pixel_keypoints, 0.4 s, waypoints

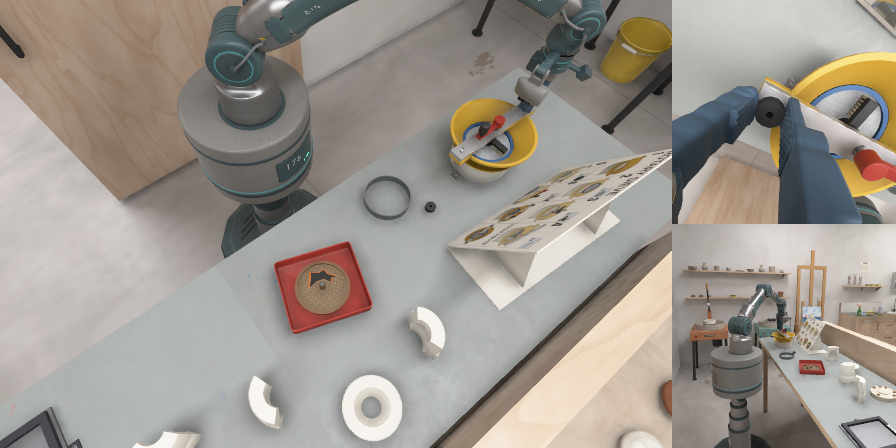R 482 -300 1023, 0 44 90, -65 68 -34, 26. Base. Camera 928, 0 -45 -90

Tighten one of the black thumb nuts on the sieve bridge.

R710264500690317495686323504 B500501500
